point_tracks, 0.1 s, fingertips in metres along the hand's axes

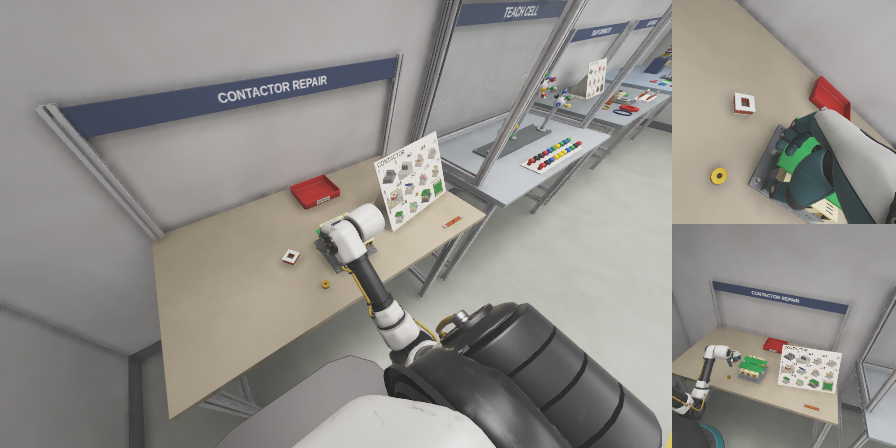R -11 80 694, 0 70 72, -59 -58 56, 36, tips 15 21 124, 23 72 125, 6 73 125, -10 40 66, -21 39 60. Base. Head -32 46. Camera 709, 0 -70 -72
0: (331.1, 221.4, 0.608)
1: (336.9, 254.7, 0.678)
2: (326.3, 242.9, 0.710)
3 thumb: (0.015, 0.021, 0.124)
4 index: (0.023, 0.072, 0.125)
5 middle: (0.006, 0.073, 0.125)
6 ring: (-0.010, 0.040, 0.066)
7 little: (-0.021, 0.039, 0.060)
base: (0.000, 0.000, 0.000)
head: (-0.550, 0.801)

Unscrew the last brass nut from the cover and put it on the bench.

0: (336.1, 216.0, 0.622)
1: (340.1, 249.7, 0.690)
2: (332.1, 237.1, 0.726)
